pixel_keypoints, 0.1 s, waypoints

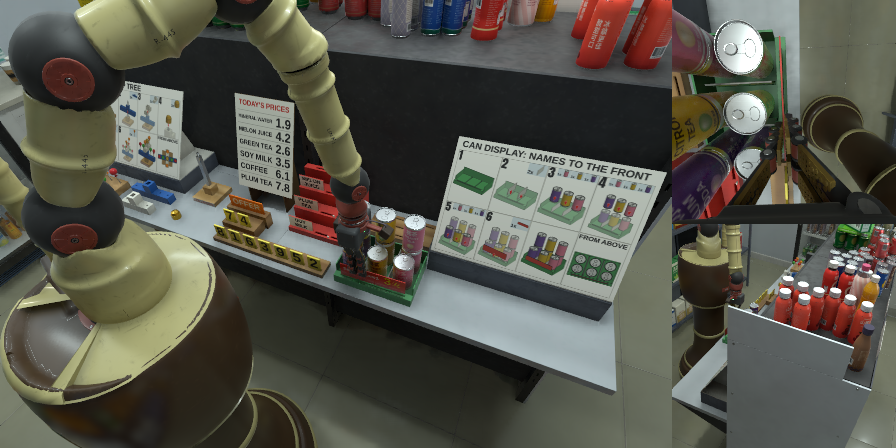R 59 114 971, 11 71 70, -43 66 -61, 1. Base. Camera 1702, -6 -72 -69

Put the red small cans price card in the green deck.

R518518506522563503520568508 B500500500
